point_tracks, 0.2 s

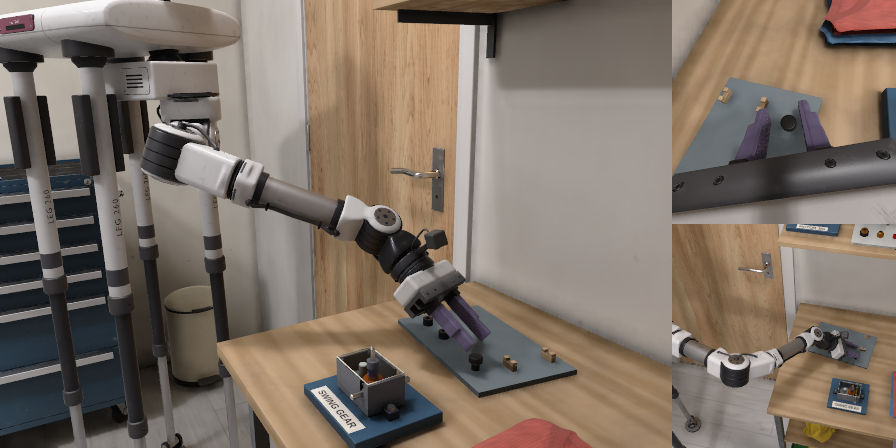R 204 166 796, 61 70 -38, -67 20 -71, 33. Base. Camera 428, -3 -97 -25
0: (418.9, 275.3, 0.841)
1: (481.2, 329.0, 0.815)
2: (463.7, 341.4, 0.777)
base: (0.000, 0.000, 0.000)

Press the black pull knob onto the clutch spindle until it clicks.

0: (418.7, 277.8, 0.843)
1: (480.9, 331.3, 0.817)
2: (463.4, 343.8, 0.779)
